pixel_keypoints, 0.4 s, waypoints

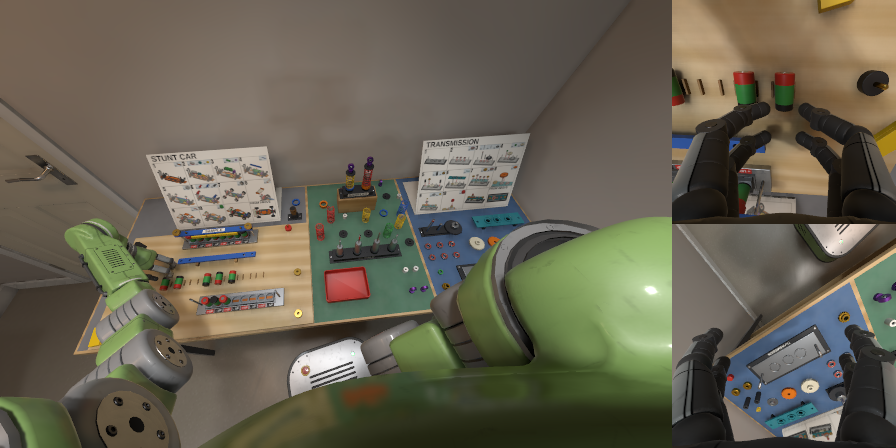R 518 193 607, 0 55 84, -90 -37 24, 126, tips 18 -74 147, 18 74 147, -18 74 147, -18 -74 147. L -603 169 780, 5 54 84, -99 12 -1, 29, tips 18 23 146, 18 -23 146, -18 -22 146, -18 22 146. Base. Camera 791, 0 -55 -84

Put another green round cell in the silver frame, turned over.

R726583500719623500660587500 L305554524322575521339572521t500500500i500500500m500500500r500499500 B500500500
